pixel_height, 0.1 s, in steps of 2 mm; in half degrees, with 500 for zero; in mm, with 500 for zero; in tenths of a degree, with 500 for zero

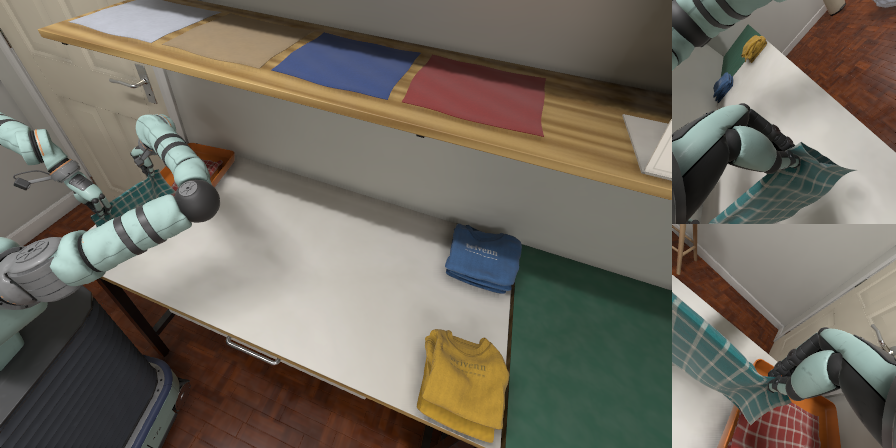R -525 678 803, -1 100 2, -87 -1 49, 0, tips 12 32 105, 18 41 105, 4 40 105. L -585 678 628, -1 100 0, -95 -1 31, 0, tips 12 -33 105, 18 -42 105, 3 -40 106. Base. Camera 1641, 4 74 67, 100 -5 0

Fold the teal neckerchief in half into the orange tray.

R148172482500500500501t507541474i496473483m501485491 L101213482t507458472i497527483m502515490 B500500500
